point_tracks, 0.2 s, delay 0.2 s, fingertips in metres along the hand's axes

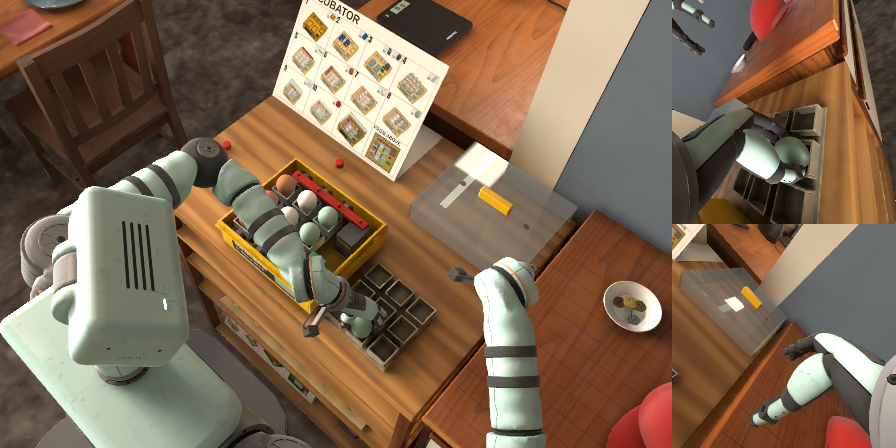R 300 123 1060, 0 55 84, 68 -61 40, 81, tips 12 -9 103, 18 87 105, 3 88 105. L 51 202 1199, 0 55 84, -100 1 -1, 37, tips 13 -14 105, 18 -64 106, 3 -63 106. Base. Camera 1999, 0 -55 -84
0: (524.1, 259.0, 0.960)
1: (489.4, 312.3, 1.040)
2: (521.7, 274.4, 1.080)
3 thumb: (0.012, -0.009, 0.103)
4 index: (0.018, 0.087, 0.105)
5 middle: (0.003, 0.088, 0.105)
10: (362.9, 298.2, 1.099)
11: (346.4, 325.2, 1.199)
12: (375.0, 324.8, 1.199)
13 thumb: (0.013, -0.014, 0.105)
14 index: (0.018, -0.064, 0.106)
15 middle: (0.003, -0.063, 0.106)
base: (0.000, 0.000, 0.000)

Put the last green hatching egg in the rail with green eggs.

0: (524.0, 259.0, 0.959)
1: (489.4, 312.4, 1.040)
2: (521.7, 274.4, 1.080)
4 index: (0.018, 0.087, 0.104)
10: (363.3, 294.4, 1.086)
11: (350.5, 322.0, 1.186)
12: (371.4, 321.7, 1.187)
13 thumb: (0.014, -0.025, 0.103)
14 index: (0.018, -0.058, 0.104)
15 middle: (0.003, -0.061, 0.104)
